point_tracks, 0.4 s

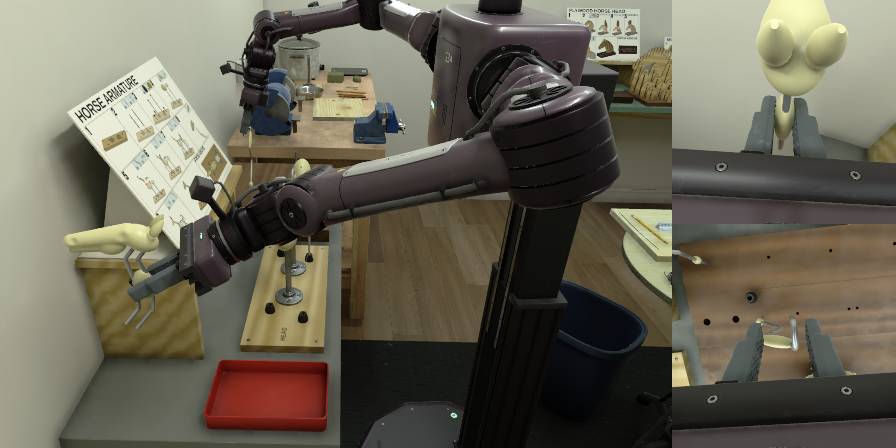R -260 -280 1474, -28 83 48, 2 -49 87, 36. L -262 83 685, -89 46 0, -25 -47 84, 14. Base. Camera 705, 2 -87 -49
0: (253.2, 85.6, 1.417)
1: (242.9, 129.0, 1.449)
2: (246.4, 122.6, 1.498)
10: (219.0, 243.9, 0.685)
11: (140.1, 278.0, 0.699)
12: (138.1, 292.7, 0.670)
base: (0.000, 0.000, 0.000)

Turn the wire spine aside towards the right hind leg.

0: (254.2, 80.8, 1.410)
1: (244.0, 124.5, 1.442)
2: (247.3, 118.3, 1.491)
10: (218.9, 243.8, 0.685)
11: (139.6, 280.7, 0.693)
12: (138.5, 289.5, 0.676)
